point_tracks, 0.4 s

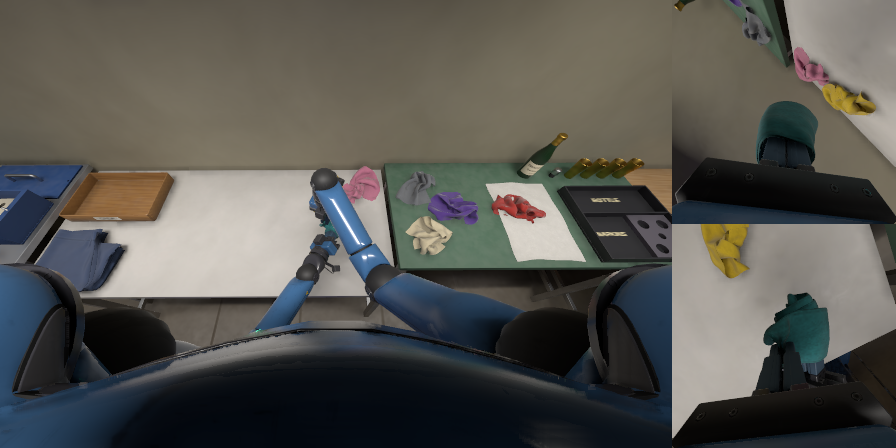R -38 -17 829, -2 46 89, 92 36 -16, 8. L -1 13 867, 41 -70 58, -76 9 65, 6. Base. Head 0 60. Camera 950, 0 -50 -87
0: (323.9, 200.6, 0.722)
1: (321.2, 217.1, 0.831)
2: (328.1, 219.8, 0.827)
10: (320.8, 250.3, 0.797)
11: (332.2, 226.7, 0.876)
12: (337.3, 226.1, 0.859)
base: (0.000, 0.000, 0.000)
head: (0.001, 1.048)

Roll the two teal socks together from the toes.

0: (322.6, 201.4, 0.732)
1: (320.5, 218.4, 0.840)
2: (327.0, 221.1, 0.834)
10: (321.1, 250.3, 0.797)
11: (333.2, 226.6, 0.873)
12: (337.1, 226.2, 0.860)
